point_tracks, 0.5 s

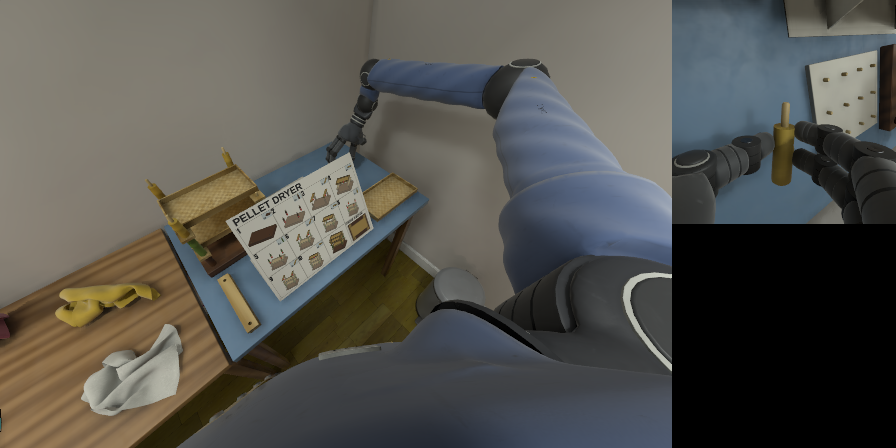R 3 -257 967, -44 76 48, -76 -2 -65, 17, tips 0 -21 176, 15 19 178, -15 19 178. Base. Camera 1480, 0 -60 -80
0: (348.6, 137.2, 0.909)
1: (338.8, 164.3, 0.979)
2: (332.4, 162.6, 0.955)
3: (0.000, -0.021, 0.176)
4: (0.015, 0.019, 0.178)
5: (-0.015, 0.019, 0.178)
base: (0.000, 0.000, 0.000)

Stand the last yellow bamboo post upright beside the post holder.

0: (350.4, 139.9, 0.924)
1: (335.9, 165.7, 0.969)
2: (331.9, 163.1, 0.958)
3: (0.000, -0.011, 0.173)
4: (0.015, 0.012, 0.175)
5: (-0.015, 0.011, 0.176)
